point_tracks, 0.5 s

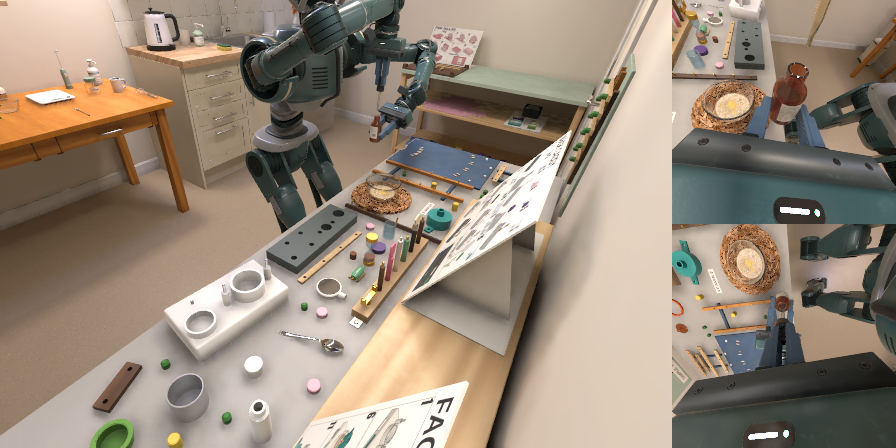R 137 -439 1065, -5 80 59, -88 -32 36, 7. L 139 -305 1167, -68 70 -20, -65 -46 61, 35. Base. Camera 605, 4 -81 -59
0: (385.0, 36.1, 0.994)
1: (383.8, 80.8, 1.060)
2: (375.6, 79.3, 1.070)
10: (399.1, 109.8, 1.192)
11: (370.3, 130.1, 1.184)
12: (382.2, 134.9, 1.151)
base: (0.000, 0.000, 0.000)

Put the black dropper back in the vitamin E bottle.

0: (384.5, 40.2, 1.000)
1: (383.3, 84.4, 1.066)
2: (375.4, 82.9, 1.076)
10: (399.0, 109.8, 1.192)
11: (373.9, 131.5, 1.174)
12: (378.3, 133.3, 1.161)
